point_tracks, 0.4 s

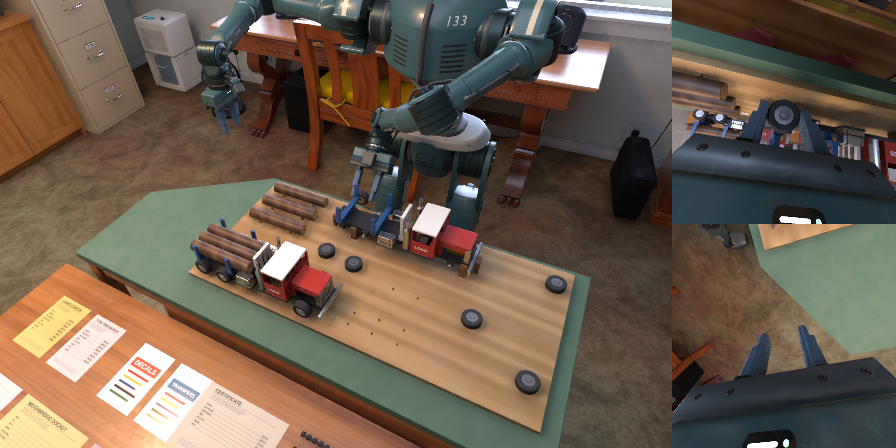R -302 -285 1271, 6 72 70, -48 63 -61, 40. L 74 -79 1211, -28 96 6, 88 28 -38, 43. Base. Camera 845, -6 -72 -69
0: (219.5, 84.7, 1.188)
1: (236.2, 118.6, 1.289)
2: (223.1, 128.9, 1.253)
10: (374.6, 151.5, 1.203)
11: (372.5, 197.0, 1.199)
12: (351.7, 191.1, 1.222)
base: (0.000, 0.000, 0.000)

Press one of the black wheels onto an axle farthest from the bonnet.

0: (219.4, 84.7, 1.188)
1: (236.1, 118.6, 1.289)
2: (223.1, 129.0, 1.253)
10: (373.5, 157.4, 1.204)
11: (368.7, 202.3, 1.201)
12: (351.8, 197.1, 1.221)
